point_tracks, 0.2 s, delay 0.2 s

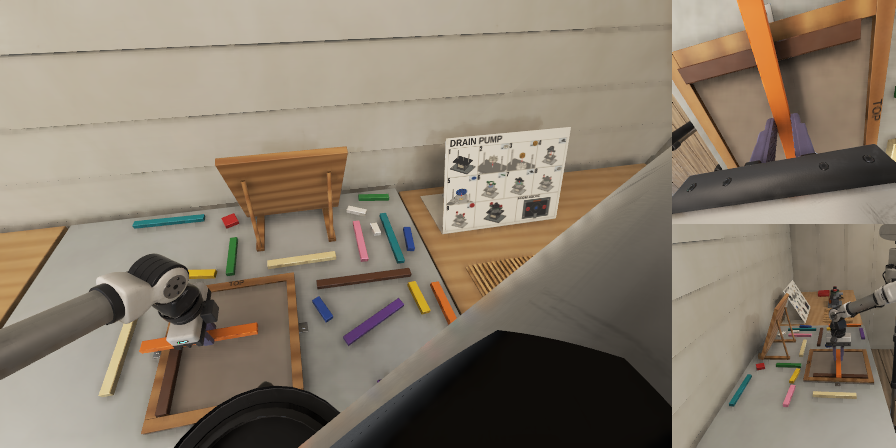R -276 238 587, 0 68 73, -17 -72 67, 21. Base. Camera 657, 0 -68 -73
0: (185.1, 307.6, 0.499)
1: (206.4, 342.2, 0.573)
2: (209.1, 323.5, 0.600)
base: (0.000, 0.000, 0.000)

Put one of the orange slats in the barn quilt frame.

0: (185.3, 308.0, 0.496)
1: (206.8, 340.4, 0.573)
2: (209.0, 325.8, 0.594)
base: (-0.084, -0.014, 0.002)
